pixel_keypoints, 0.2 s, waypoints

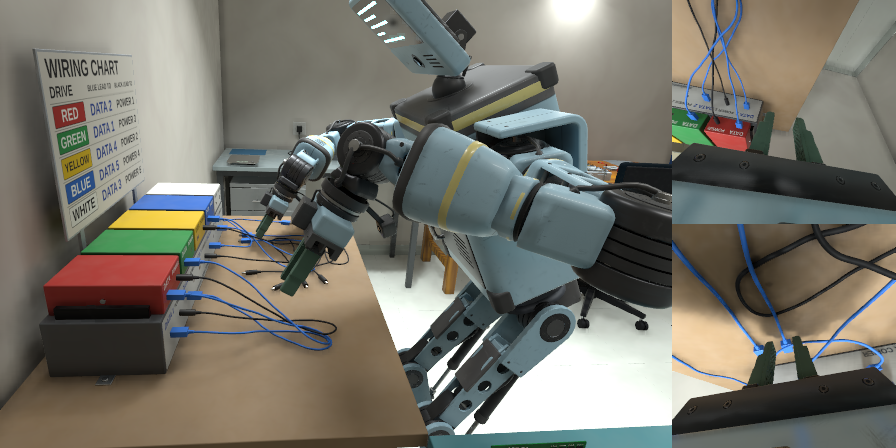R -217 22 1257, -53 82 23, 12 34 -93, 25. L -64 79 618, -53 82 23, 10 33 -94, 28. Base. Camera 1288, 5 -94 -34

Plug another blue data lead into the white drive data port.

R445460501424508501424516501 L498477500 B500500500
